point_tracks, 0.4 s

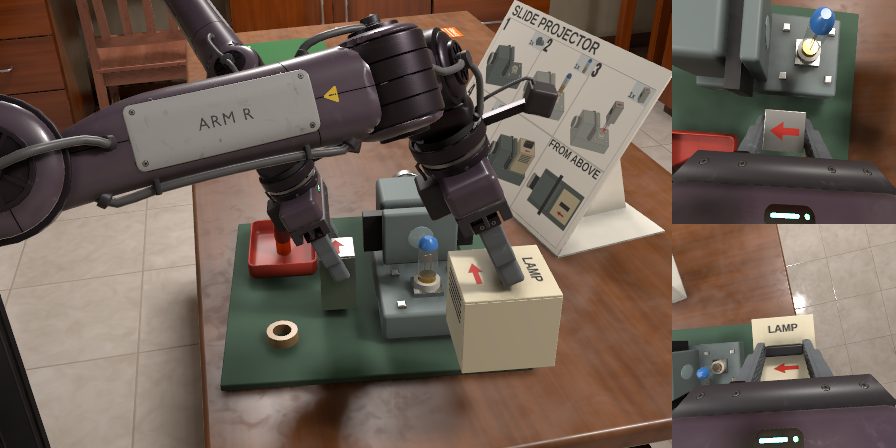R 164 31 749, 45 75 48, 6 51 -86, 49. L 2 47 992, 43 77 48, 5 51 -86, 46. Base. Camera 639, -4 -86 -51
0: (456.2, 157.1, 0.691)
1: (493.1, 235.7, 0.779)
2: (510.3, 274.2, 0.720)
10: (294.9, 186.1, 0.934)
11: (338.2, 273.1, 0.963)
12: (335.6, 245.4, 1.020)
base: (0.000, 0.000, 0.000)

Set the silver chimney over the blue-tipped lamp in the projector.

0: (455.8, 156.4, 0.692)
1: (494.0, 237.7, 0.775)
2: (508.6, 270.6, 0.724)
10: (294.8, 119.3, 0.888)
11: (340.1, 211.8, 0.919)
12: (337.5, 188.1, 0.971)
